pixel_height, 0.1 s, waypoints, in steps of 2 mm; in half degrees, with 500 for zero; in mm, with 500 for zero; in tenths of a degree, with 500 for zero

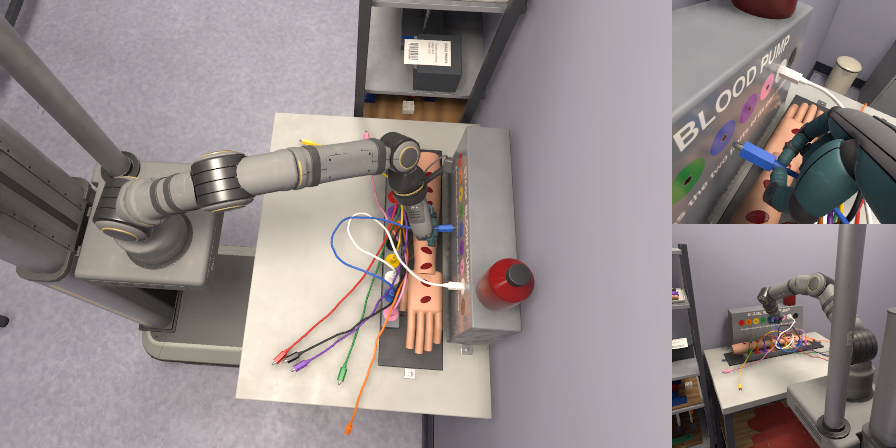R 198 932 337, 48 87 12, -7 17 -98, 0, tips 14 32 91, 16 46 91, 6 38 53. Base. Camera 1901, -1 94 35, 100 1 0

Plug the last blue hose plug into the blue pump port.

R434229484500500500500t501506498i501496498m500499501 B500500500
